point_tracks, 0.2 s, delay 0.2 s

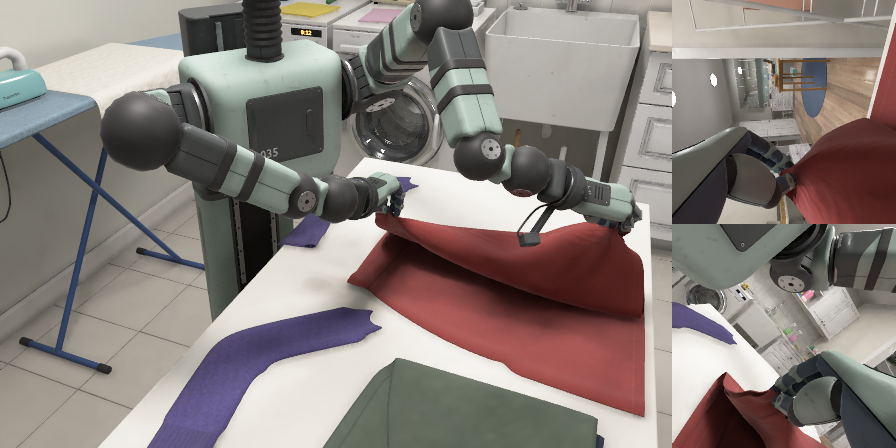R 85 -24 1074, 29 53 80, 49 -80 35, 0, tips 10 42 101, 19 46 105, 3 50 106, -11 42 102. L 428 3 945, 48 36 80, -86 -1 51, 0, tips 10 -38 101, 15 -50 105, 4 -51 106, -10 -44 102. Base. Camera 640, -1 -86 -51
0: (366.4, 168.0, 0.979)
1: (380.6, 213.7, 1.071)
2: (385.8, 204.7, 1.078)
3: (0.010, 0.042, 0.101)
4: (0.019, 0.046, 0.105)
5: (0.003, 0.050, 0.106)
6: (-0.011, 0.042, 0.102)
10: (602.8, 194.0, 0.849)
11: (605.6, 225.2, 0.950)
12: (619.7, 225.3, 0.940)
13: (0.010, -0.038, 0.101)
14: (0.015, -0.050, 0.105)
15: (0.004, -0.051, 0.106)
16: (-0.010, -0.044, 0.102)
base: (0.000, 0.000, 0.000)

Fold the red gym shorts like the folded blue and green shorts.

0: (365.1, 171.1, 0.976)
1: (379.9, 216.0, 1.069)
2: (385.2, 206.9, 1.076)
3: (0.016, 0.065, 0.087)
4: (0.017, 0.028, 0.097)
5: (0.004, 0.038, 0.100)
6: (-0.010, 0.042, 0.102)
10: (602.2, 198.9, 0.846)
11: (605.4, 228.8, 0.948)
12: (619.6, 229.0, 0.937)
13: (0.017, -0.060, 0.089)
14: (0.017, -0.030, 0.096)
15: (0.004, -0.039, 0.100)
